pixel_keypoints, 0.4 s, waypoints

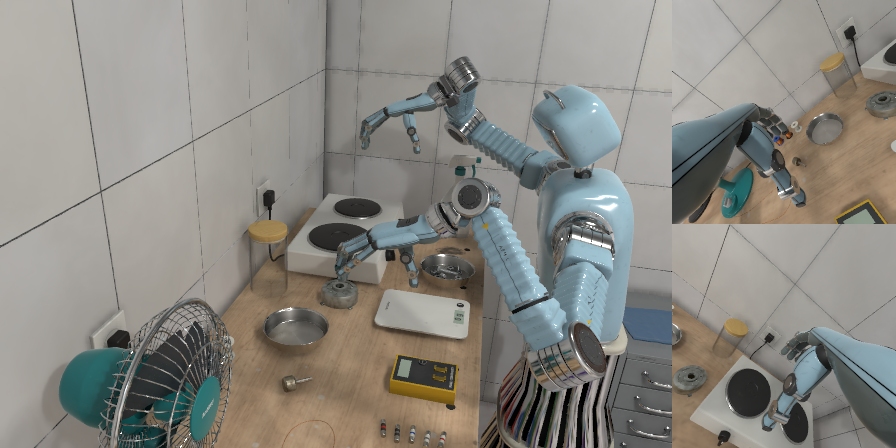R 140 -200 1451, -3 91 41, -97 -12 22, 108, tips 16 23 126, 25 155 127, 7 155 127, -11 156 122, -28 156 103. L 83 98 1087, -3 91 41, 97 13 -22, 108, tips 16 -23 126, 25 -155 127, 7 -155 127, -11 -156 122, -28 -156 103. Camera 777, 3 -91 -41

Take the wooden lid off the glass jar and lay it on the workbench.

R579336566598406560553397567 L511470590536555596476544576
